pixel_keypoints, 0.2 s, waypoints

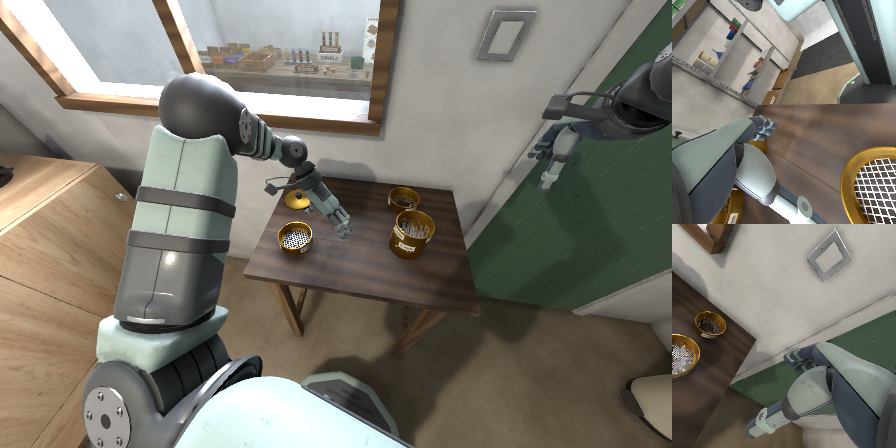R 343 -93 377, 0 65 76, 40 -70 59, 81, tips 13 -10 103, 18 89 104, 3 90 105, -11 90 102. L -30 2 602, 1 64 77, -79 -47 40, 81, tips 13 26 94, 18 -104 94, 3 -105 96, -10 -106 92. Camera 557, 0 -64 -76

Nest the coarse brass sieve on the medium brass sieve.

R766299500 L464457523457492519484518521t500500500i500500500m500500500r500500500
